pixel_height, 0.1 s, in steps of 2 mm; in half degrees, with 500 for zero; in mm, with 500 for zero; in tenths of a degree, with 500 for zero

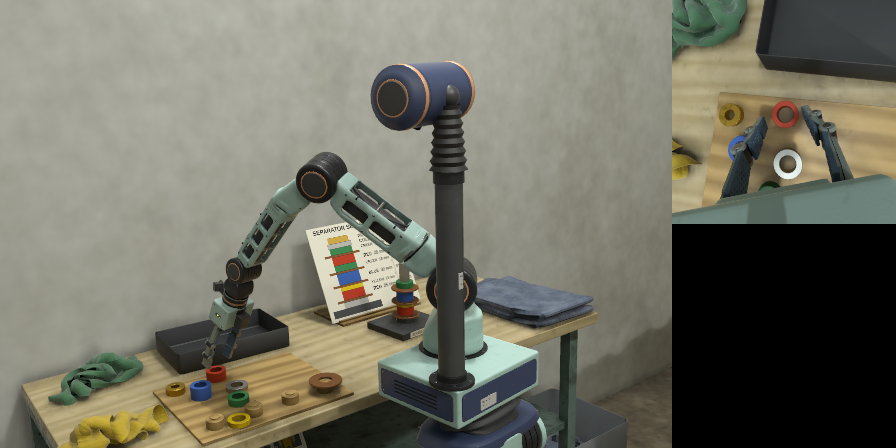R -345 733 1775, -34 90 26, 60 -1 80, 62. Base. Camera 1674, -1 22 98, 100 5 0

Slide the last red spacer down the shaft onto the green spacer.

R217357467 B500500500
